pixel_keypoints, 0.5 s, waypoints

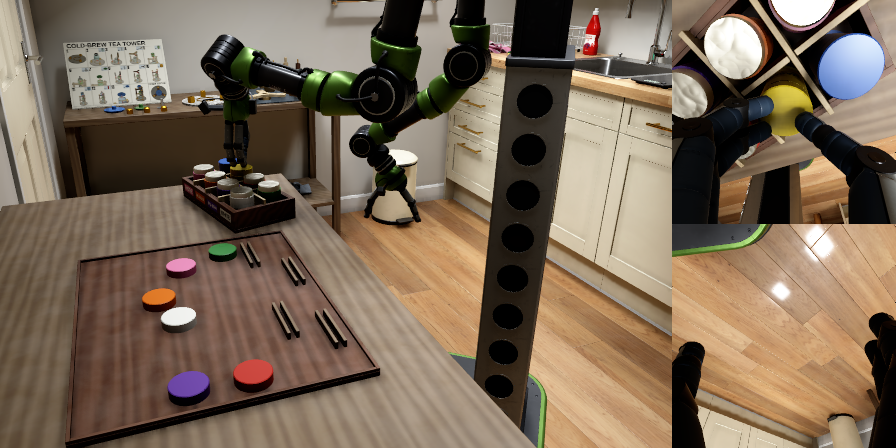R 163 -27 1719, 8 85 52, -93 -12 34, 126, tips 0 -75 146, 12 74 147, -12 74 147. L -217 -149 1345, 0 93 37, 12 -36 92, 17, tips 0 18 146, 12 -17 147, -12 -17 147. Base. Camera 1308, 0 -92 -39

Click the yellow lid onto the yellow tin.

R554429500i500500500m500500500 L402334505406410503403416508t500499500i500501500m500501500 B500500500
